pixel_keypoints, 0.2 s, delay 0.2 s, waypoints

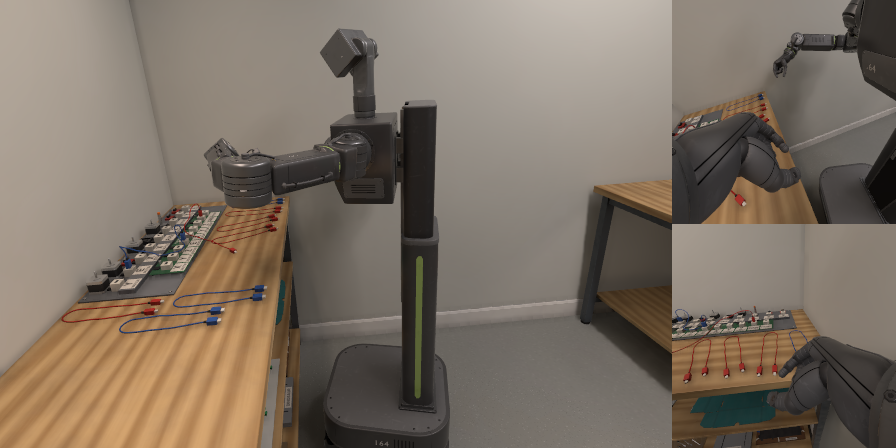R -119 -203 1666, -18 91 -36, -94 -6 32, 13, tips 13 21 105, 13 57 106, 5 36 63, -8 34 56, -18 33 50. L -203 -82 1178, 53 77 35, 10 35 -93, 13, tips 13 -21 104, 13 -58 105, 6 -37 62, -8 -34 55, -18 -33 50. Base. Camera 526, -6 -93 -36

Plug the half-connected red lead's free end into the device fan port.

R477391500476427499466427501t500500500i500500500m501500500r500500500l501499500 L407408500431460497432454504t500499500i500500500m499500500l501500499 B501497550
